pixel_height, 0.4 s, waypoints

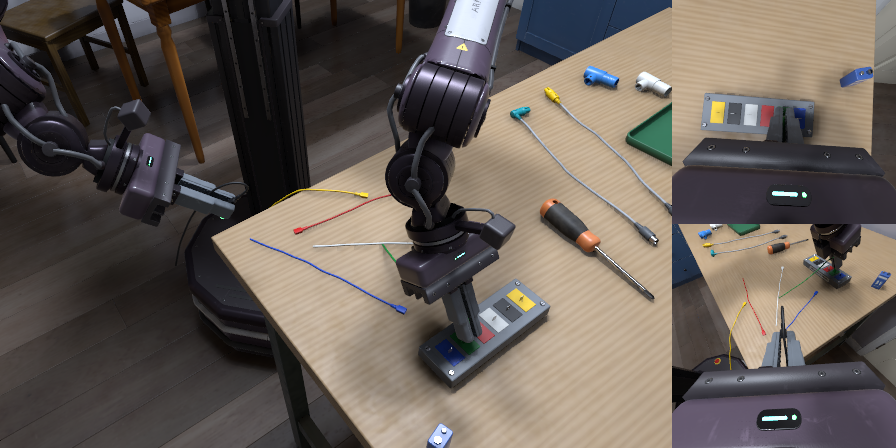R -169 474 502, 81 58 8, 10 0 -100, 9. L 137 555 355, 29 86 -41, -81 -1 -58, 4. Camera 605, -3 72 70, 100 4 0

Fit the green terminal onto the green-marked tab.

R223203131499501499491 L467326052500500500520
